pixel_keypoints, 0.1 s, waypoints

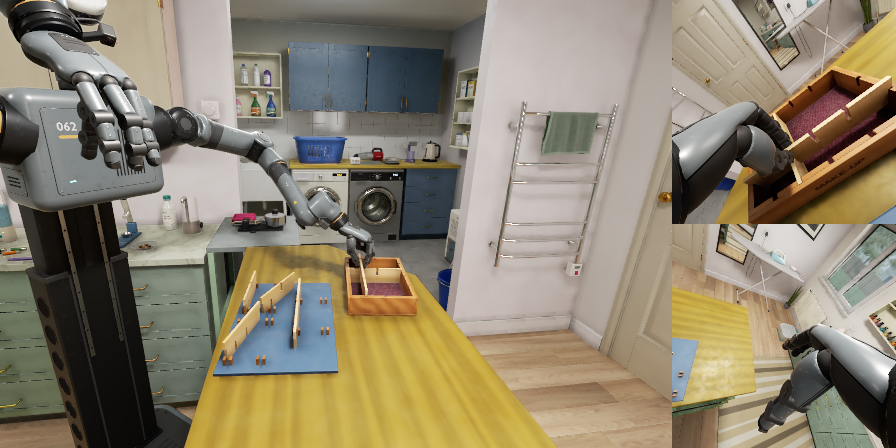R -273 -88 415, -2 95 30, 87 16 -46, 96, tips 17 -13 122, 29 106 123, 6 107 125, -18 107 121. L 80 123 1059, 8 96 25, -100 7 6, 0, tips 17 -38 123, 24 -54 125, 6 -54 124, -14 -43 57. Base. Camera 1363, 2 -95 -30

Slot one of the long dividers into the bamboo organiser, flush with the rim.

R260231500t500500500 L522505497521559499527559499t505470486i499517492m500513492r500500500 B501500500
